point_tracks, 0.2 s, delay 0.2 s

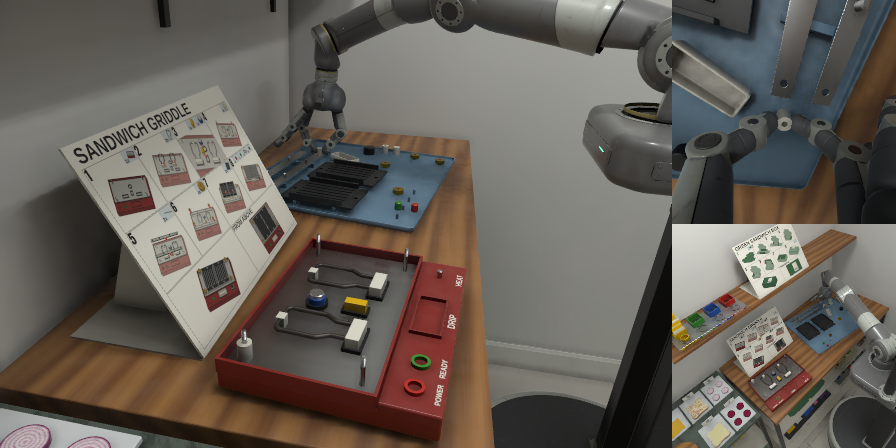R -43 -213 1420, -10 89 44, -98 -17 13, 12, tips 0 -18 175, 30 110 169, 0 17 177, -30 108 170. Base. Camera 1301, 3 -91 -42
0: (323.1, 101.3, 1.368)
1: (324.8, 145.9, 1.418)
2: (313.5, 144.2, 1.422)
3: (0.000, -0.018, 0.175)
4: (0.030, 0.110, 0.169)
5: (0.000, 0.017, 0.177)
6: (-0.030, 0.108, 0.170)
base: (0.000, 0.000, 0.000)

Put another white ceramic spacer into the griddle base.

0: (323.1, 95.3, 1.359)
1: (322.8, 140.1, 1.410)
2: (315.6, 139.0, 1.413)
3: (0.000, -0.008, 0.172)
4: (0.030, 0.106, 0.171)
5: (0.000, 0.001, 0.171)
6: (-0.030, 0.109, 0.170)
